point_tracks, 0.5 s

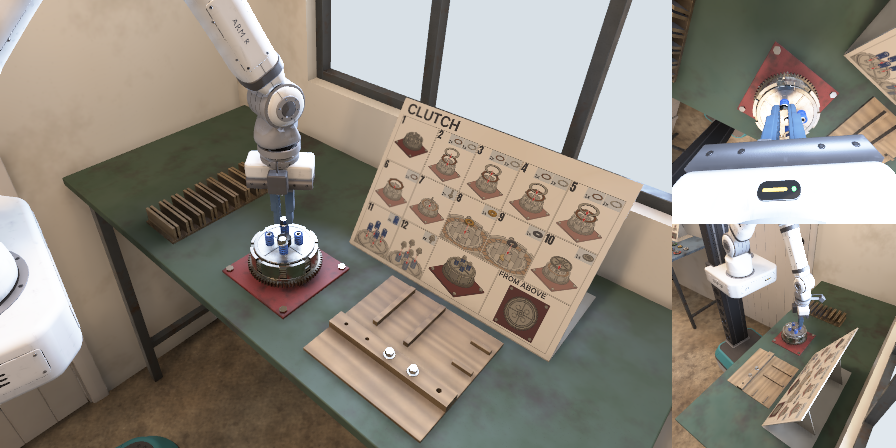R -94 -15 922, -1 78 62, 100 4 -3, 11. Camera 672, 1 -78 -62
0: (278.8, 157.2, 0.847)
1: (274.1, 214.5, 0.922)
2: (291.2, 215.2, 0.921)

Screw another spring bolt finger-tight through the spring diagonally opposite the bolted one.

0: (279.5, 157.3, 0.845)
1: (274.1, 210.3, 0.931)
2: (292.7, 220.2, 0.909)
